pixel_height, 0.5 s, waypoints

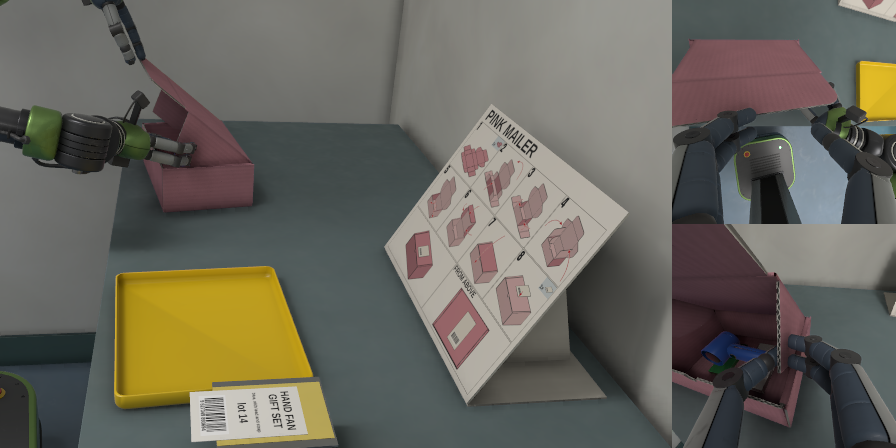R -231 469 1256, 72 32 62, 65 0 -76, 0, tips 0 -5 145, 12 11 146, -12 10 143. L -335 323 1322, 41 91 -12, 14 -19 -97, 60, tips 0 39 145, 12 -38 146, -12 -38 146. Base. Camera 584, 4 43 90, 100 -9 0

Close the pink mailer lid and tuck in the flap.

R183150112499499501500t500516491i500480493m500496499 L130077218503500485500t500500500i500500500m500500500 B500500500
